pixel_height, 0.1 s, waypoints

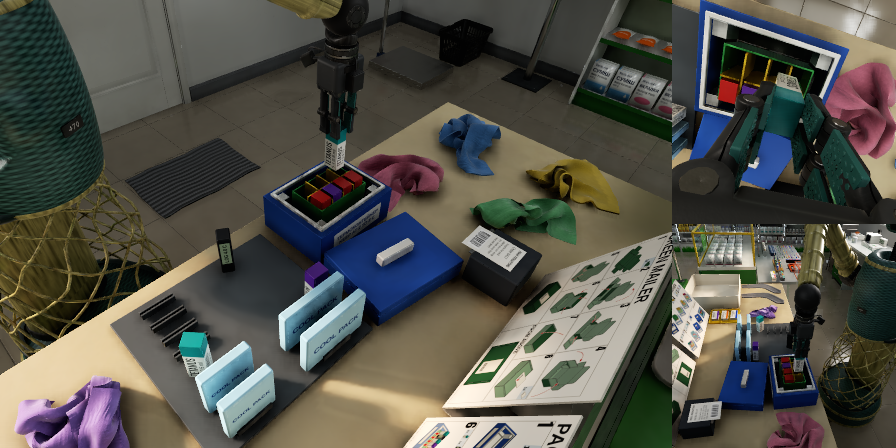R 31 506 827, 0 100 -1, 68 0 73, 27. Base. Camera 756, 4 69 72, 100 -6 0

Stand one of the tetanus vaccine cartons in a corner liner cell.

R340124237500500499493 B500500500
